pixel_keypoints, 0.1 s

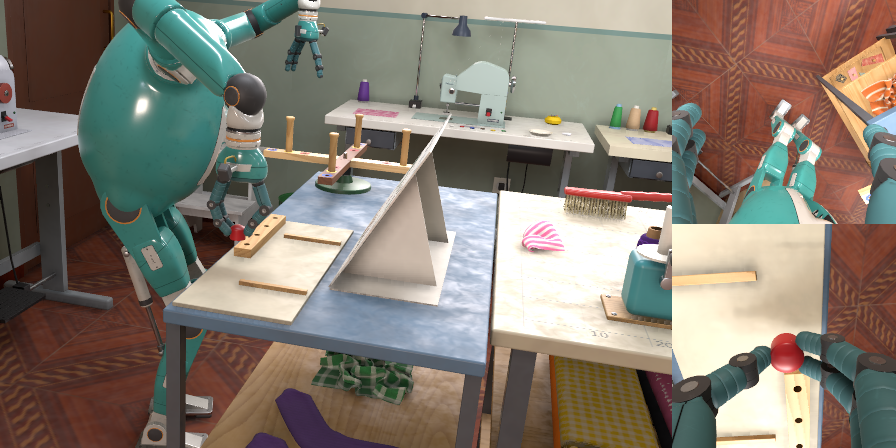R -172 6 1286, -8 95 31, -97 -15 20, 18, tips 0 -18 144, 12 17 146, -12 19 146. L -96 -477 2241, -7 95 32, 64 29 -71, 126, tips 0 75 145, 12 -74 147, -12 -74 147. Base. Camera 1325, 7 -95 -31

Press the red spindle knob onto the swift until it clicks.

R412390516414489517403486514t500512495i500490496m500488496 L470209500 B500500500
